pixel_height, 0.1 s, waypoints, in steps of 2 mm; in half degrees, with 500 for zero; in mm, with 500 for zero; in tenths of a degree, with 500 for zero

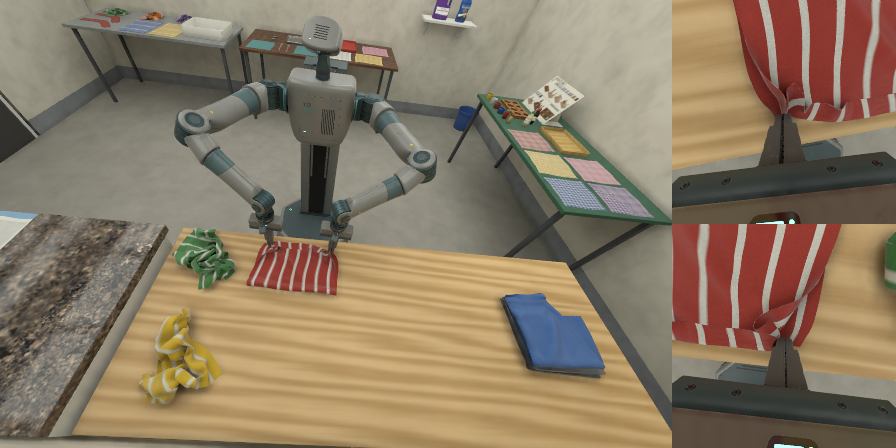R -195 938 633, 1 100 -1, -100 1 7, 0. L 78 938 615, -7 100 0, -100 -7 7, 2. Base. Camera 1752, 8 77 63, 99 -11 0

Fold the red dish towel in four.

R270242405500500501505 L330248406500500500503 B500500500
